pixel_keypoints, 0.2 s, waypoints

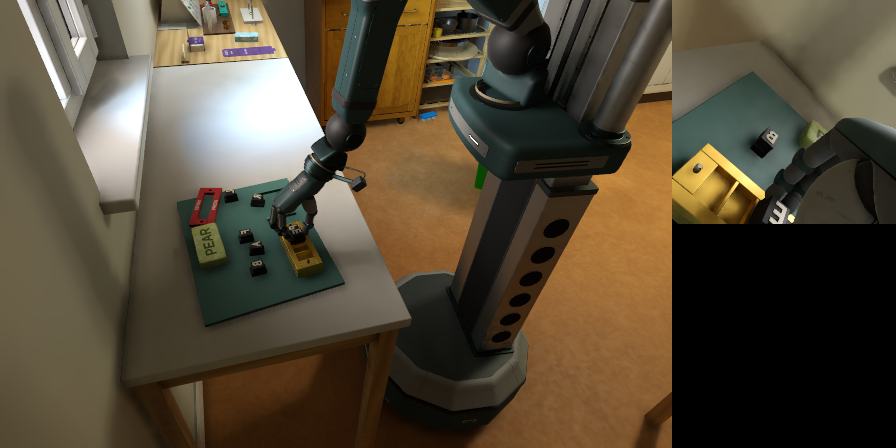R -85 18 897, -2 75 66, -93 24 -30, 20, tips 15 26 124, 21 60 126, 4 61 126. Camera 1479, 3 -74 -67

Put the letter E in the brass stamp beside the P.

R456446507465512503453517508t501514496i499491497m500496498
